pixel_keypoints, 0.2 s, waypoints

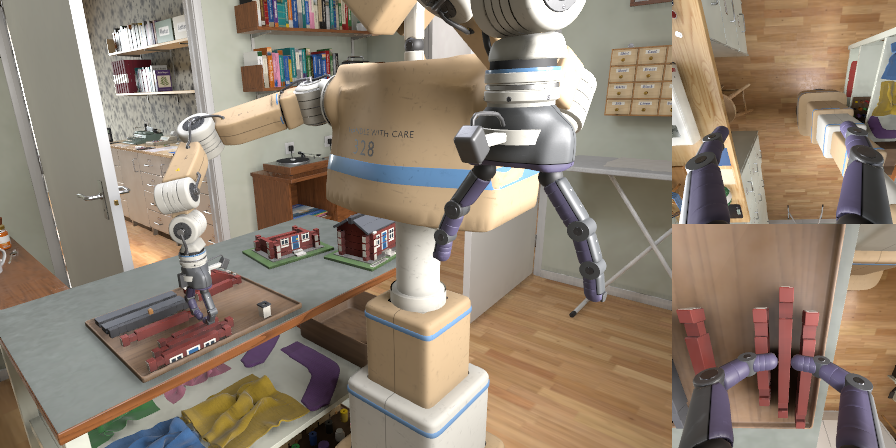R -312 229 1093, 6 95 30, 69 18 -70, 14, tips 0 -15 130, 0 15 130. L 165 39 440, 5 95 30, -71 -17 68, 126, tips 0 75 146, 0 -74 147. Base. Camera 575, -5 -95 -30

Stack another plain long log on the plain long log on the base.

R360575499364642496370648501t500500499i500500500 L680368501 B500500500
